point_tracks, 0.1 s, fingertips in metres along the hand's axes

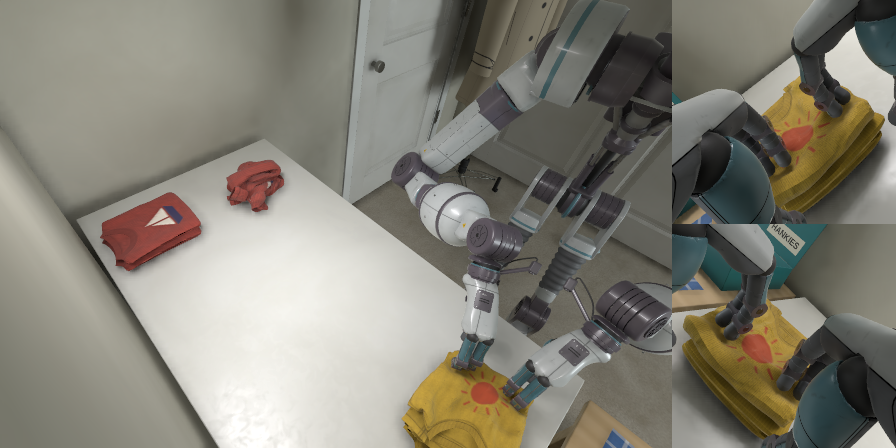R 288 277 805, -10 77 63, -33 57 -75, 51, tips 21 22 153, 30 93 154, 6 94 155. L 391 335 755, -18 73 66, 81 -27 52, 51, tips 21 -22 153, 30 -94 155, 6 -94 154. Base. Camera 841, 5 -68 -73
0: (484.3, 314.4, 0.730)
1: (465.7, 334.7, 0.832)
2: (463.6, 361.1, 0.778)
3 thumb: (0.021, 0.022, 0.153)
4 index: (0.030, 0.093, 0.154)
5 middle: (0.006, 0.094, 0.155)
10: (556.0, 355.9, 0.676)
11: (531.1, 375.4, 0.774)
12: (512.7, 392.3, 0.737)
13 thumb: (0.021, -0.022, 0.153)
14 index: (0.030, -0.094, 0.155)
15 middle: (0.006, -0.094, 0.154)
base: (0.000, 0.000, 0.000)

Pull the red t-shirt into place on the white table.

0: (485.7, 312.3, 0.730)
1: (466.9, 332.8, 0.832)
2: (465.0, 359.1, 0.779)
3 thumb: (0.021, 0.022, 0.154)
5 middle: (0.006, 0.095, 0.155)
10: (557.6, 353.4, 0.676)
11: (532.5, 373.1, 0.774)
12: (514.2, 389.9, 0.737)
14 index: (0.030, -0.094, 0.154)
